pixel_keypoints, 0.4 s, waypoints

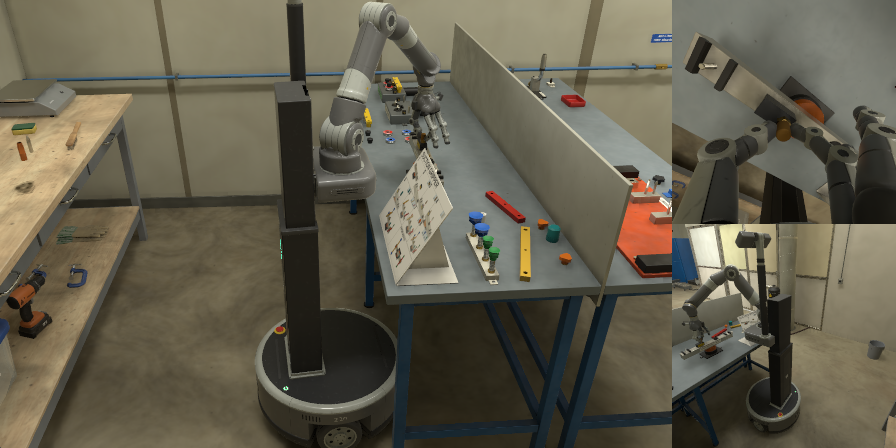R 350 -355 2351, 3 87 49, 63 37 -69, 14, tips 0 -21 175, 30 99 175, 0 16 177, -30 94 176. Base. Camera 1078, -1 -86 -51

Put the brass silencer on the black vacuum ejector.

R588323501586366499586368502t500509497i500500500m500484494r500500500 B500500500
